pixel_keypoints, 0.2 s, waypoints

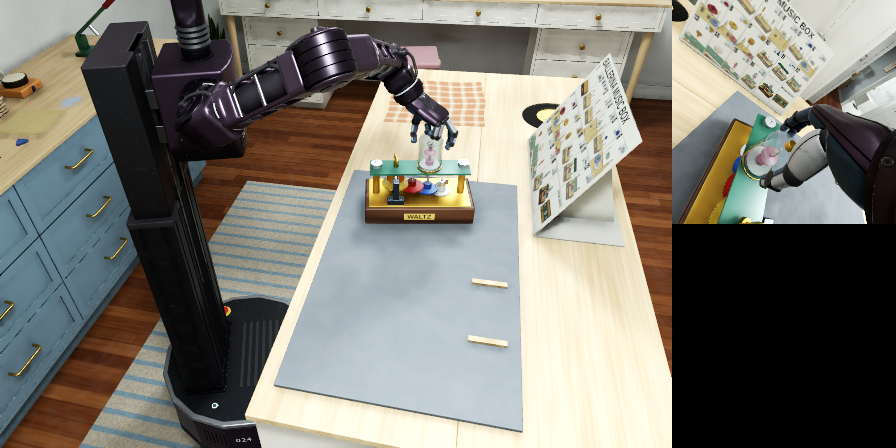R 210 -183 1193, 4 76 65, 95 18 -27, 62, tips 13 2 105, 20 77 106, 5 77 105, -8 34 50, -18 34 45. Base. Camera 1704, -5 -77 -64

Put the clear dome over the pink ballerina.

R598300500574371501613379499t500499500i500500500m500501500r500500503l500500501 B500500500
